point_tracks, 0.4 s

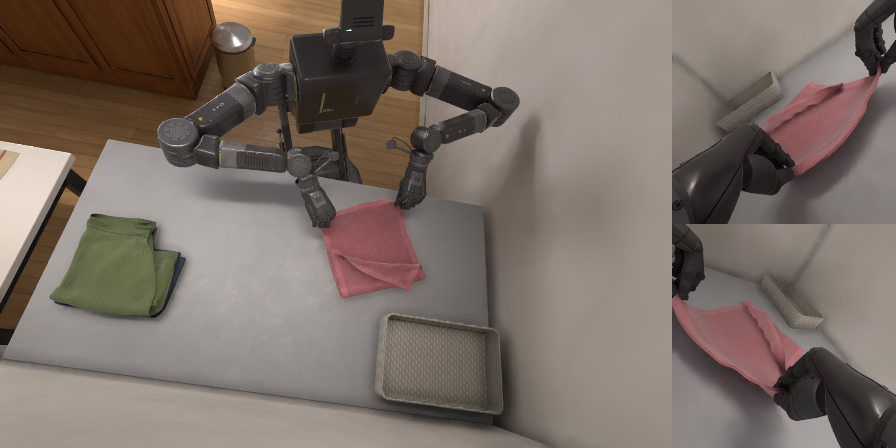R -30 -16 1031, 2 42 91, 53 76 -36, 0, tips 16 40 124, 22 52 126, 2 49 124, -13 47 122, -27 49 109. L 209 -72 1084, -22 46 86, 2 -88 48, 0, tips 15 -40 124, 22 -51 126, 3 -51 125, -12 -47 122, -28 -49 109. Base. Camera 1039, 12 -37 -92
0: (323.6, 199.8, 0.922)
1: (324.0, 215.6, 1.035)
2: (327.3, 220.4, 1.027)
3: (0.016, 0.040, 0.124)
4: (0.022, 0.052, 0.126)
5: (0.002, 0.049, 0.124)
6: (-0.013, 0.047, 0.122)
7: (-0.027, 0.049, 0.109)
10: (412.7, 180.6, 0.981)
11: (397.3, 198.8, 1.089)
12: (397.7, 203.9, 1.079)
13: (0.015, -0.040, 0.124)
14: (0.022, -0.051, 0.126)
15: (0.003, -0.051, 0.125)
16: (-0.012, -0.047, 0.122)
17: (-0.028, -0.049, 0.109)
base: (0.000, 0.000, 0.000)

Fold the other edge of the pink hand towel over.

0: (324.5, 194.5, 0.861)
1: (328.1, 213.3, 0.972)
2: (331.1, 218.4, 0.963)
3: (0.021, 0.078, 0.102)
4: (0.018, 0.026, 0.113)
5: (0.005, 0.040, 0.119)
7: (-0.028, 0.049, 0.109)
10: (424.7, 175.6, 0.921)
11: (405.4, 197.6, 1.024)
12: (406.7, 202.8, 1.013)
13: (0.020, -0.079, 0.102)
14: (0.018, -0.026, 0.113)
15: (0.005, -0.040, 0.120)
